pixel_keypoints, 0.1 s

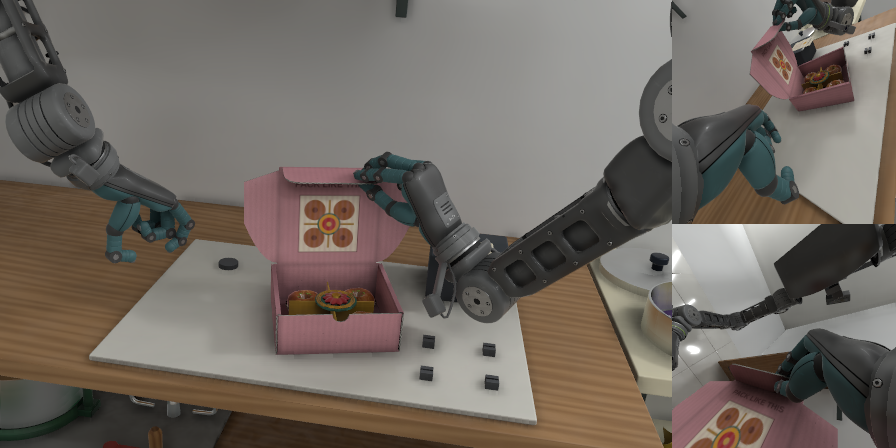R 41 -63 922, -76 -33 56, -3 -85 -53, 0, tips 16 38 123, 23 51 126, 7 49 125, -10 42 56. L -247 46 905, -5 92 39, -76 22 -62, 26, tips 16 -18 107, 16 -75 108, 6 -44 74, -10 -40 66. Base. Camera 497, 5 -92 -38

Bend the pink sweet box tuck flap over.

R605445491529434496529412499t500505499i500496499m499498499r500501499 L311423500298557498333543502t500499500i500500500m500500500r500500500 B500500500
